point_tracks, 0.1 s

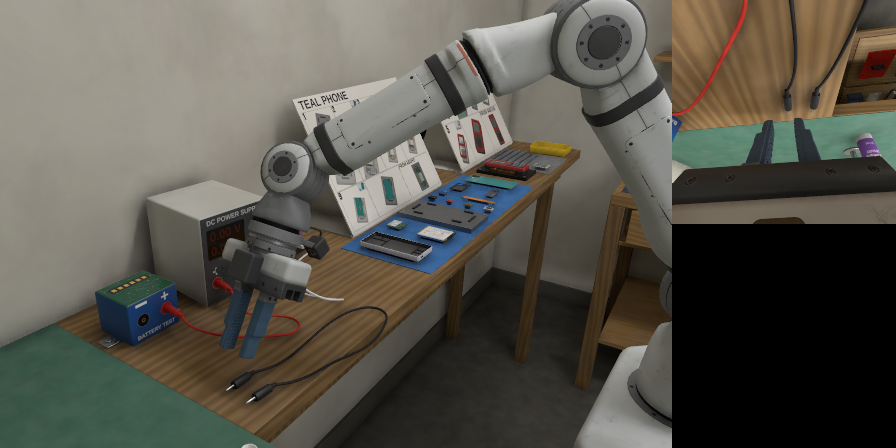R -121 149 698, -31 95 -4, 80 24 -55, 24. Camera 454, 0 -93 -37
0: (268.6, 250.7, 0.703)
1: (225.8, 336.3, 0.710)
2: (250.7, 348.8, 0.686)

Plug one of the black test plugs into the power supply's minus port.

0: (272.1, 254.7, 0.701)
1: (229.2, 340.5, 0.708)
2: (254.3, 353.3, 0.683)
